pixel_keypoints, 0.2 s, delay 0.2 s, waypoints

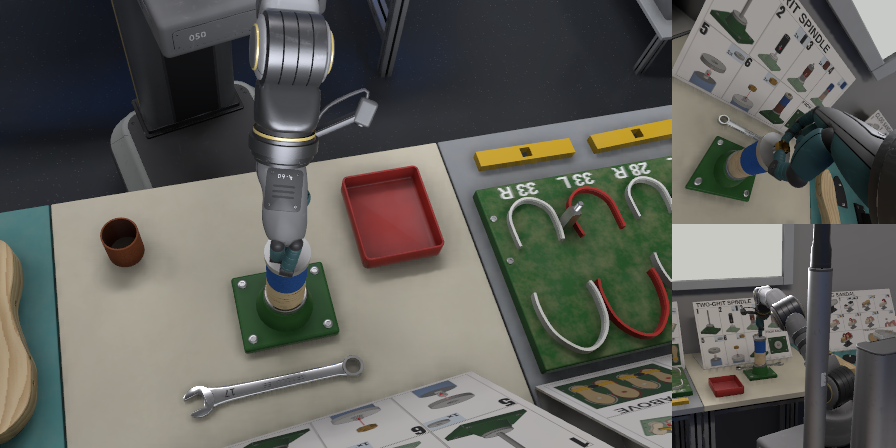R -51 27 726, -9 47 88, -7 88 -48, 5, tips 14 27 90, 15 50 91, 5 37 53. Camera 824, 9 -47 -88

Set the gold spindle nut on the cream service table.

R456432478452511480451536483t502511495i502488494m500500500
